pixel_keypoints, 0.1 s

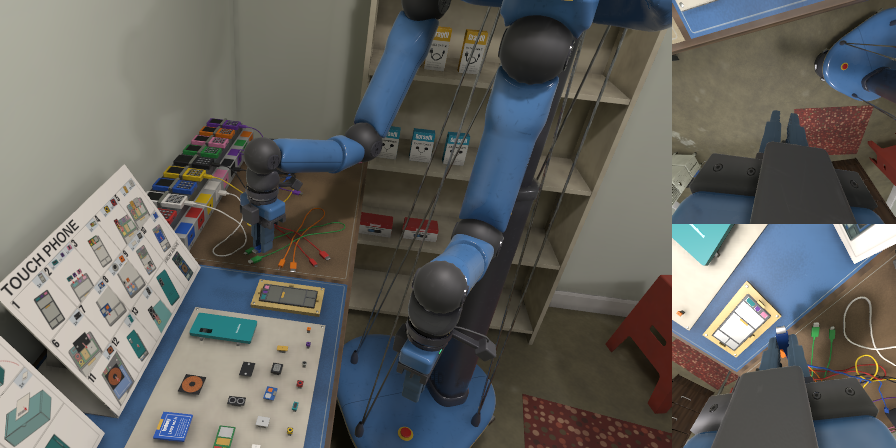R -168 45 1144, -8 83 56, -78 -40 49, 15. L 130 274 836, -8 83 56, 49 -45 75, 13. Base. Camera 792, 8 -83 -55

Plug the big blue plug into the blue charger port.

R426461500430531503423525497 L589667500 B500500500
